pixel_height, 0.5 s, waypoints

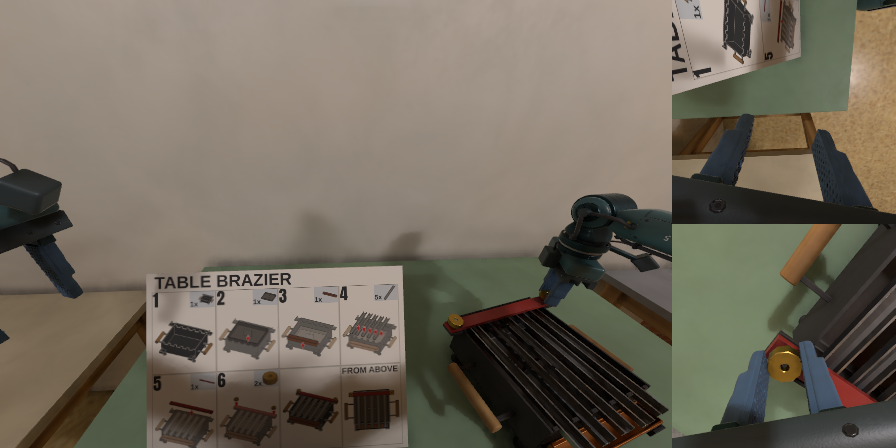R 481 380 368, 0 100 0, -42 0 -91, 27. L -326 194 169, 0 100 0, -23 0 -97, 50. Base. Camera 509, 0 48 88, 100 0 0

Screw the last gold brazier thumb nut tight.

R547293128500620501490 L033306315499501500500 B500500500
